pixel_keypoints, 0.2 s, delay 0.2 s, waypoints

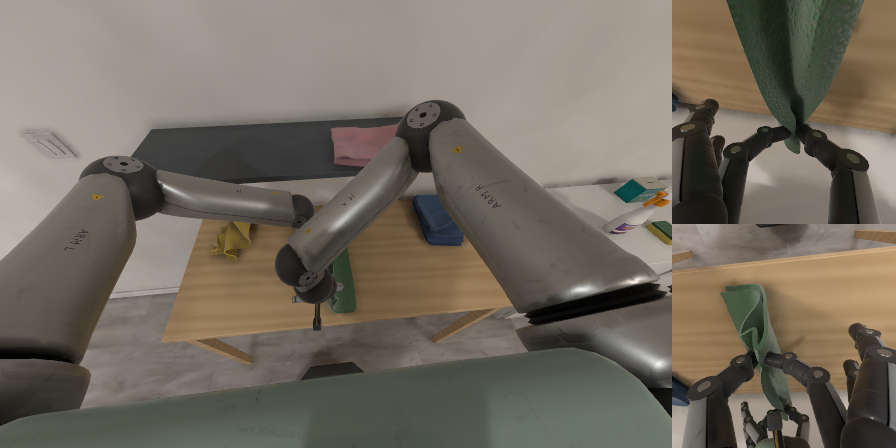R -43 190 652, 0 33 94, -100 8 -3, 2, tips 0 -34 144, 23 77 145, 0 -15 137, -23 78 145. L -33 20 784, 11 0 99, -99 8 11, 4, tips 0 22 144, 23 -78 145, 0 0 140, -23 -78 145. Base. Head -6 52. Camera 765, 0 -61 -79

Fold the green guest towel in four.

R476599520480599518477600518t500524493i500501500m500483486r500500500 L479515518482513515486512517t500475489i500499499m500523486r500500500 B500500500 E500499
